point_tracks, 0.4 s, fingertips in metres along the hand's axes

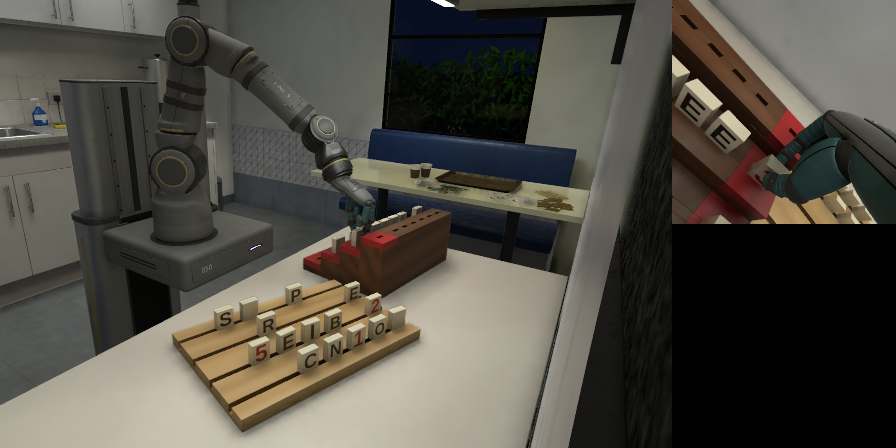R 47 14 897, -4 95 31, 75 23 -62, 3, tips 13 28 104, 13 51 105, 5 37 53. Base. Camera 1274, 4 -95 -32
0: (360.9, 172.8, 0.860)
1: (353.4, 228.2, 0.904)
2: (362.1, 230.8, 0.890)
3 thumb: (0.013, 0.028, 0.104)
4 index: (0.013, 0.051, 0.105)
5 middle: (0.005, 0.037, 0.053)
base: (0.000, 0.000, 0.000)

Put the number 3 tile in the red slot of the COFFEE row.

0: (360.8, 173.0, 0.860)
1: (352.6, 228.1, 0.906)
2: (362.8, 231.2, 0.889)
3 thumb: (0.013, 0.026, 0.104)
4 index: (0.013, 0.052, 0.105)
